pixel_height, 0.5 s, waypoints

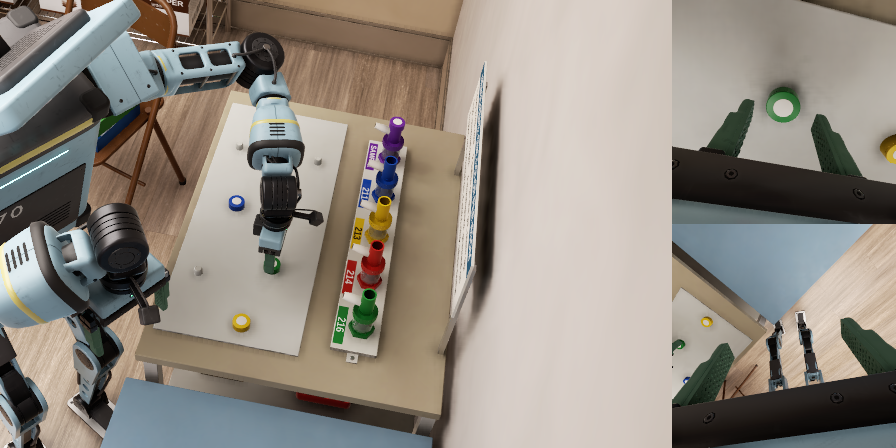R -189 1108 710, 0 100 0, -68 0 -73, 110. L 27 1483 1149, 0 100 0, -17 0 -98, 60. Base. Camera 1534, 9 76 64, 99 -11 0

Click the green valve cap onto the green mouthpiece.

R129323426 L271264019500500500500 B500500500
